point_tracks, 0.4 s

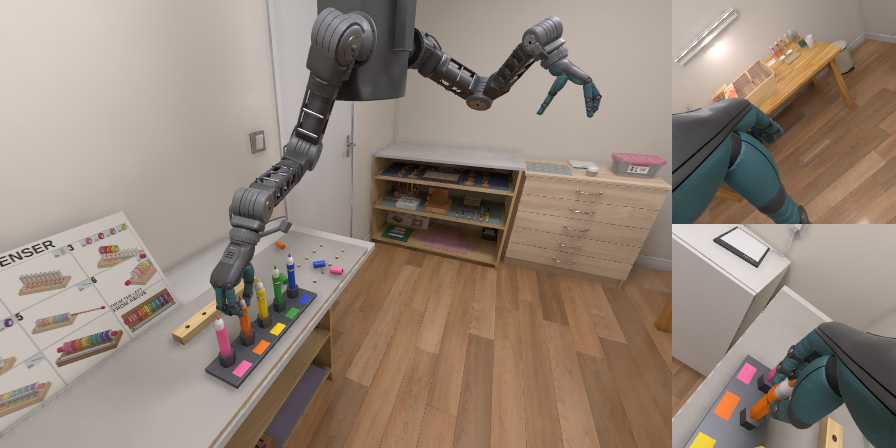R -205 178 656, 4 90 43, -43 40 -81, 13, tips 15 32 124, 24 61 125, 6 59 124, -10 42 56. L 656 -321 866, 1 90 43, -81 -24 53, 96, tips 15 12 123, 21 -106 124, 4 -106 125, -13 -107 122. Base. Camera 570, -1 -90 -43
0: (230.2, 258.0, 0.604)
1: (245.6, 300.6, 0.669)
2: (235.2, 310.1, 0.642)
3: (0.015, 0.032, 0.124)
4: (0.024, 0.061, 0.125)
5: (0.006, 0.059, 0.124)
6: (-0.010, 0.042, 0.056)
10: (578.1, 63.3, 0.814)
11: (540.3, 109.8, 0.896)
12: (589.5, 111.7, 0.835)
13: (0.015, 0.012, 0.123)
14: (0.021, -0.106, 0.124)
15: (0.004, -0.106, 0.125)
16: (-0.013, -0.107, 0.122)
base: (0.000, 0.000, 0.000)

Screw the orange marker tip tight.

0: (230.6, 258.1, 0.605)
1: (244.8, 304.4, 0.659)
2: (235.2, 306.7, 0.652)
3: (0.017, 0.047, 0.120)
4: (0.023, 0.054, 0.124)
5: (0.006, 0.054, 0.123)
6: (-0.010, 0.043, 0.056)
10: (578.1, 63.2, 0.814)
11: (540.3, 109.7, 0.896)
12: (589.6, 111.6, 0.835)
